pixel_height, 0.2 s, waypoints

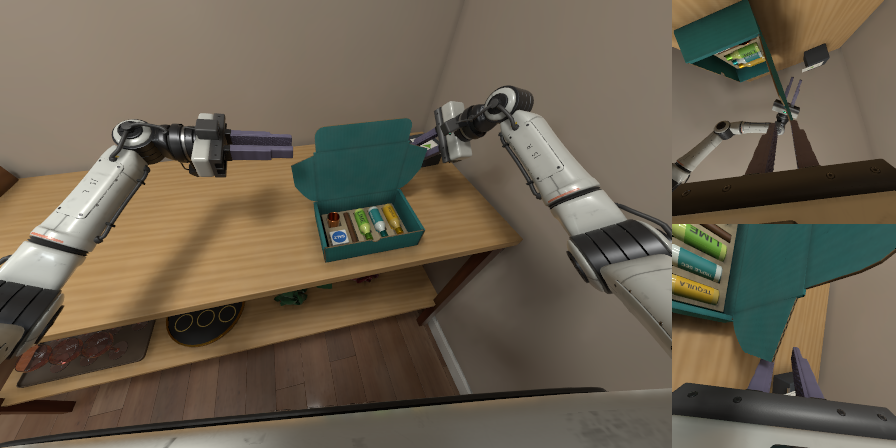R 219 374 581, -42 74 53, -17 -63 76, 27. L -104 256 429, 97 15 21, -18 -19 96, 25. Base. Head -4 50. Camera 508, 0 77 64, 100 0 0

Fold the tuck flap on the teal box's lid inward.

R409153134500500500500 L296139259482497494500 B500500500
